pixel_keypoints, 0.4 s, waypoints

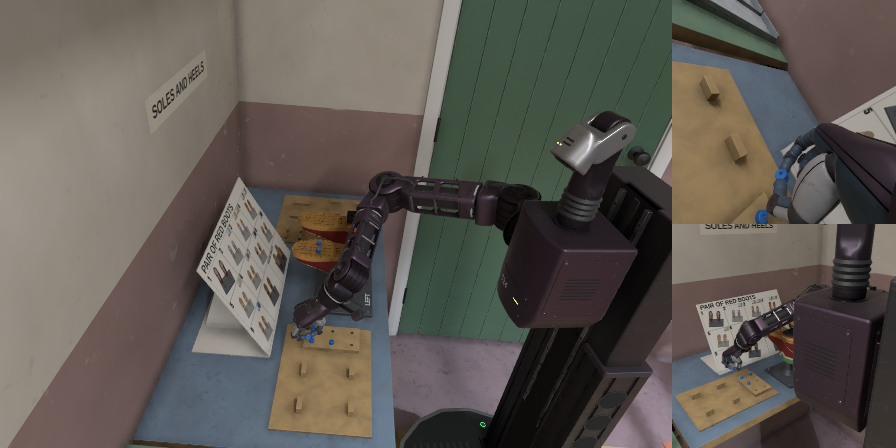R -71 272 1112, -10 77 63, -94 14 -32, 2, tips 15 28 90, 16 48 91, 6 38 53, -8 36 47, -18 35 43. Base. Camera 1676, 6 -83 -56

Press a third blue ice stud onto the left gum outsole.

R494597545495656522489657527t501508496i501492496m500500499r500499500l500500500 B500500500
